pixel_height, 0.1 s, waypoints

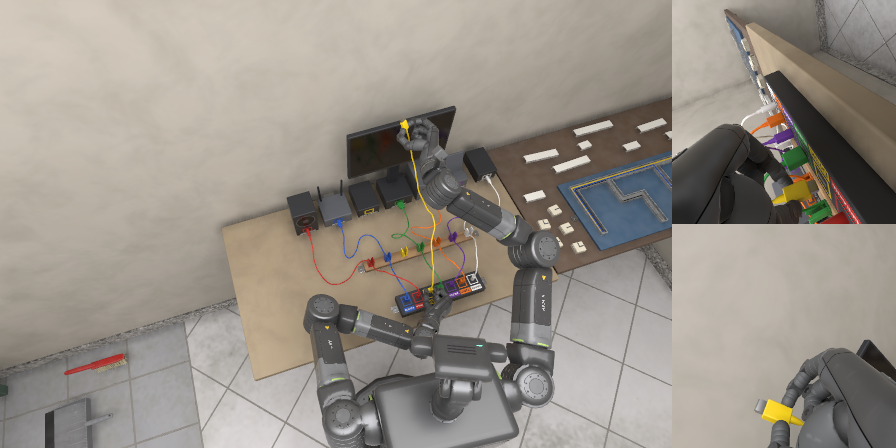R 144 907 786, -74 12 66, 66 -2 75, 5, tips 18 32 107, 18 60 108, 7 45 63, -10 43 56, -22 42 51. L 262 1392 506, -23 38 90, -97 -7 -21, 3, tips 15 -34 124, 16 -60 125, 6 -45 63, -10 -43 56, -22 -41 51. Base. Camera 1461, -3 88 48, 100 4 0

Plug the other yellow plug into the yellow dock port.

R402126553500500500495t500505497i501492496m500500500r500500500l500500500 L430290067500495492497t502479492i504522491m500500500r500500500l500500500 B500500500
